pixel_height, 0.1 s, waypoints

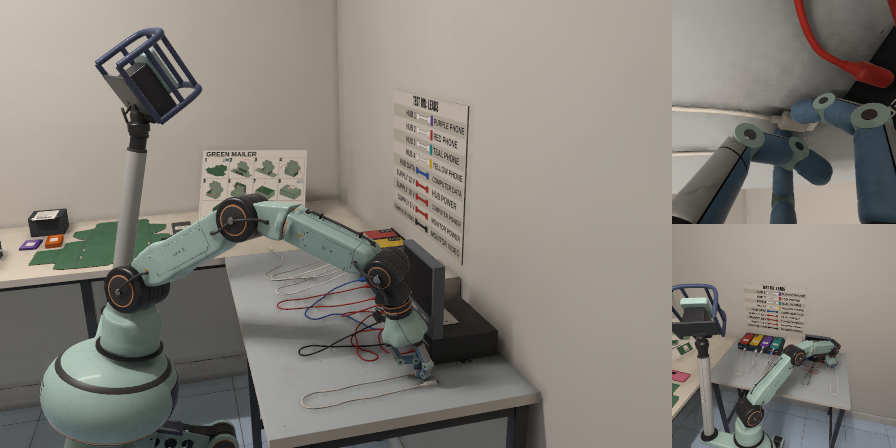R 156 706 1166, 25 97 2, 97 -25 7, 24, tips 0 28 100, 14 7 138, -14 7 138. Base. Camera 710, -1 30 95, 100 2 0

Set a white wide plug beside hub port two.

R410348072501495492486t500501502i494497500m505498500 B500500500
